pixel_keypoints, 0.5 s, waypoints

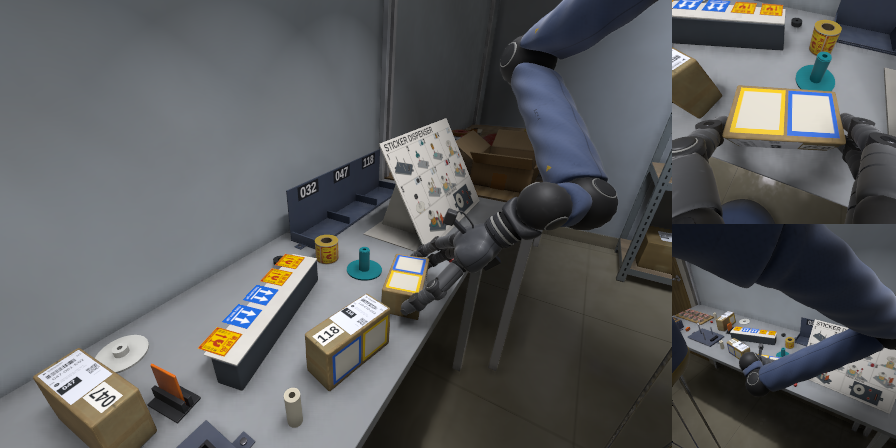R 166 115 677, -63 55 55, 35 -43 83, 140, tips 0 -81 177, 15 81 178, -15 80 178. Base. Camera 458, -3 -89 -45

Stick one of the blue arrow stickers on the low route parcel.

R638522475581608464591538486t500492500i500507500m500507500 B500500500
